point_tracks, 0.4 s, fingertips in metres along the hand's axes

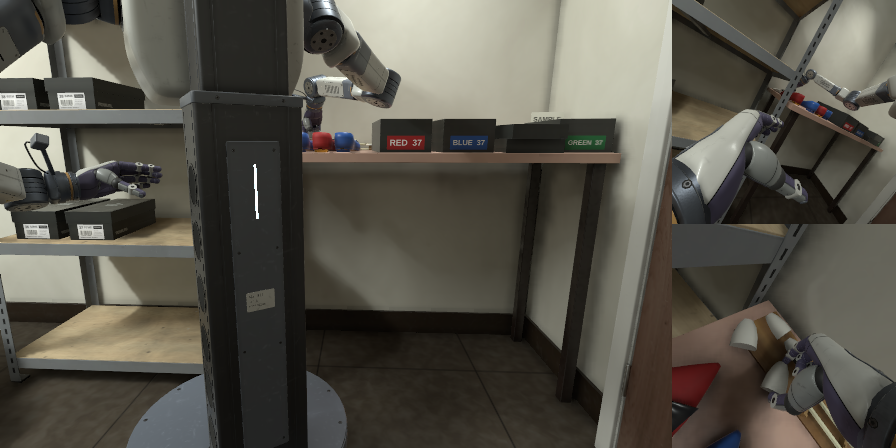R -106 -308 1472, 2 99 16, -26 -15 95, 32, tips 15 15 124, 15 79 125, 6 44 72, -10 40 64, -21 39 58. L -425 -96 866, 95 19 23, 10 53 -84, 96, tips 15 12 123, 21 -106 124, 4 -106 125, -13 -107 122, -28 -104 102. Base. Camera 854, 0 -98 -21
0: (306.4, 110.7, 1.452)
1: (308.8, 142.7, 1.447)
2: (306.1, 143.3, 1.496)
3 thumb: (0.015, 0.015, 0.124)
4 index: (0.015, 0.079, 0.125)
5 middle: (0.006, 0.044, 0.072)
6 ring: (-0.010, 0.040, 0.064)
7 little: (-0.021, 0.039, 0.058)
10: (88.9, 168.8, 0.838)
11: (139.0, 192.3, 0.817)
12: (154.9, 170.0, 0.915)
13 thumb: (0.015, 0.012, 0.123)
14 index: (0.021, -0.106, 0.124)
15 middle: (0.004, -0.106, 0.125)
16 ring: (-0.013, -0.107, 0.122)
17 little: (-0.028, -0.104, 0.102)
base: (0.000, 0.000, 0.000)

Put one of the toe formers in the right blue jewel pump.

0: (305.5, 94.0, 1.394)
1: (306.7, 127.4, 1.395)
2: (305.5, 128.2, 1.430)
3 thumb: (0.016, 0.028, 0.123)
4 index: (0.016, 0.067, 0.124)
5 middle: (0.006, 0.044, 0.067)
6 ring: (-0.010, 0.040, 0.059)
7 little: (-0.020, 0.040, 0.055)
